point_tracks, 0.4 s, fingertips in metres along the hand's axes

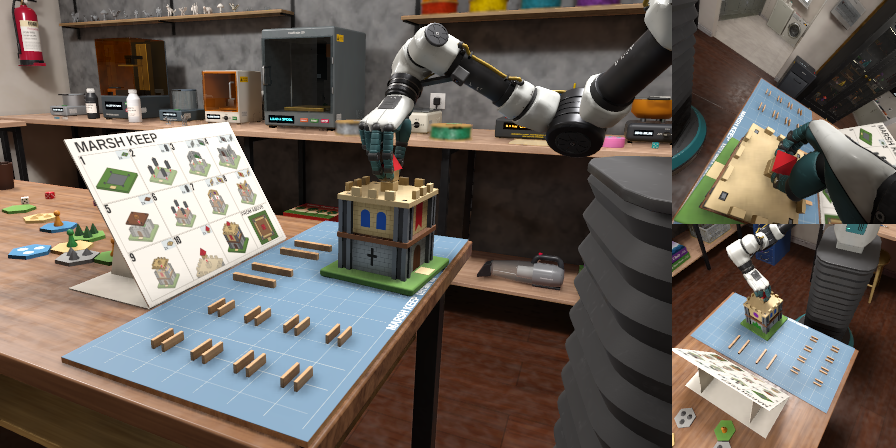R 97 -94 917, -2 98 22, -58 17 -80, 20, tips 15 28 124, 24 62 126, 7 64 125, -10 43 56, -22 42 51. Base. Camera 357, 0 -96 -27
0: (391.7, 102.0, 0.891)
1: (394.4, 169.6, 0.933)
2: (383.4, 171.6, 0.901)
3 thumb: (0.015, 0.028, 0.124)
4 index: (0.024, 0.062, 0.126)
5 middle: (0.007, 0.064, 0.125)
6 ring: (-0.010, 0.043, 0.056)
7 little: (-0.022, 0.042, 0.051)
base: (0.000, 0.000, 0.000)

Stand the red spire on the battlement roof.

0: (392.4, 106.2, 0.893)
1: (393.1, 173.8, 0.929)
2: (386.2, 175.1, 0.909)
3 thumb: (0.018, 0.050, 0.117)
4 index: (0.022, 0.049, 0.121)
5 middle: (0.006, 0.055, 0.122)
6 ring: (-0.010, 0.044, 0.055)
7 little: (-0.021, 0.042, 0.051)
